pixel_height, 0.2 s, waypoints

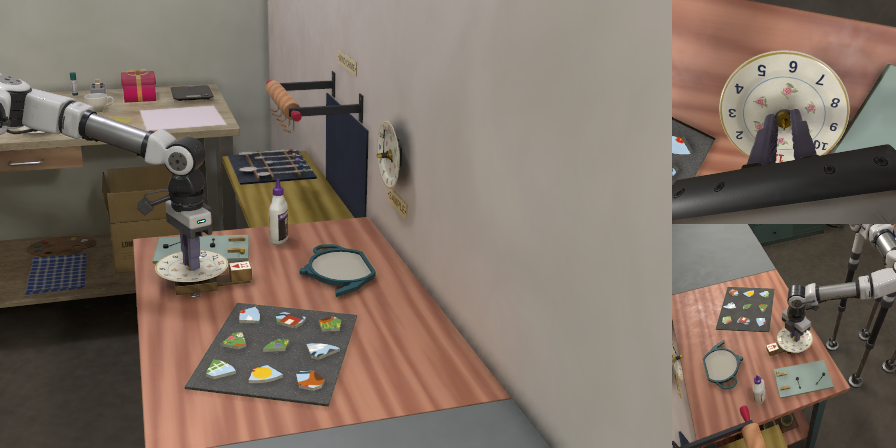R -288 689 1406, 0 100 -2, -60 1 80, 17. Base. Camera 744, 0 39 92, 100 -1 0

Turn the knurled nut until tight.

R191260054500499499515 B500500500
